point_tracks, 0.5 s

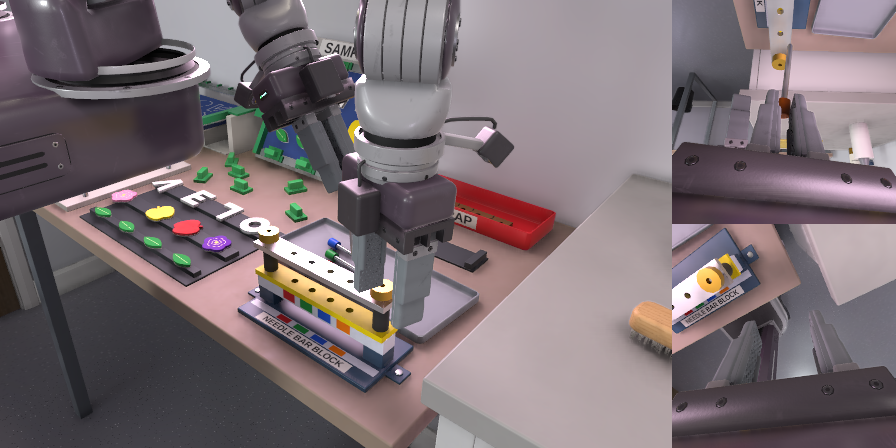R 46 62 494, -2 88 48, 50 43 -75, 50. L 6 -51 590, 41 91 8, 75 -38 54, 13. Base. Camera 1239, 1 -88 -48
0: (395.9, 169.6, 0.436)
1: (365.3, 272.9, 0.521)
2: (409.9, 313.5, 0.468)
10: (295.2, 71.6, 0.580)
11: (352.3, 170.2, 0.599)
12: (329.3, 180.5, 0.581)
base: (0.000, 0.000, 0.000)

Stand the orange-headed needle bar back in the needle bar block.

0: (396.0, 169.7, 0.436)
1: (365.4, 272.9, 0.521)
2: (410.0, 313.6, 0.468)
10: (295.9, 90.1, 0.577)
11: (349.4, 190.4, 0.597)
12: (332.1, 198.8, 0.578)
